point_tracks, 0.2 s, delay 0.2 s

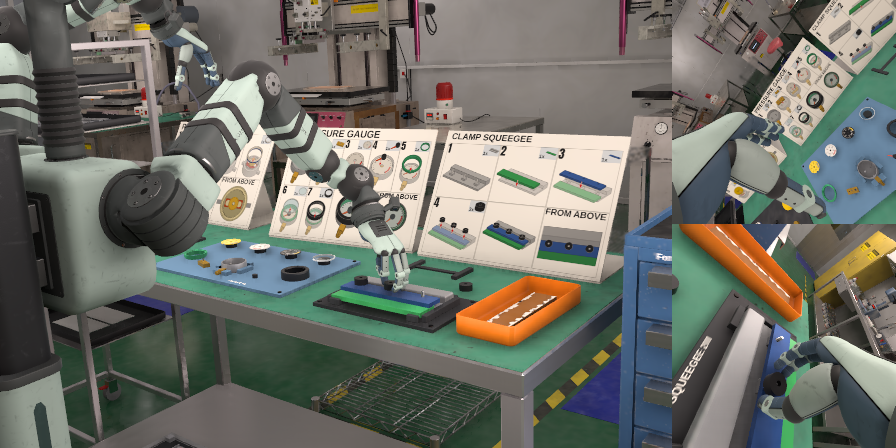R 102 108 1430, 6 97 23, 46 18 -87, 34, tips 13 16 104, 20 63 105, 5 63 105, -9 34 54. L -284 -288 1585, 6 97 24, -64 22 -74, 81, tips 13 10 103, 18 -89 104, 3 -89 105, -11 -90 102. Base. Camera 1298, -6 -97 -24
0: (387.9, 218.0, 1.402)
1: (383.0, 277.7, 1.453)
2: (398.3, 284.9, 1.406)
3: (0.013, 0.016, 0.104)
4: (0.020, 0.063, 0.105)
5: (0.005, 0.063, 0.105)
6: (-0.009, 0.034, 0.054)
10: (190.2, 21.9, 1.557)
11: (176.8, 84.5, 1.548)
12: (214.7, 80.4, 1.622)
13: (0.013, 0.010, 0.103)
14: (0.018, -0.089, 0.104)
15: (0.003, -0.089, 0.105)
16: (-0.011, -0.090, 0.102)
base: (0.000, 0.000, 0.000)

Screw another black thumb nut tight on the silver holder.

0: (386.1, 217.7, 1.402)
1: (374.3, 281.0, 1.435)
2: (403.5, 280.8, 1.426)
3: (0.013, 0.015, 0.104)
6: (-0.009, 0.034, 0.056)
10: (190.0, 21.9, 1.557)
11: (176.7, 84.5, 1.548)
12: (214.6, 80.3, 1.623)
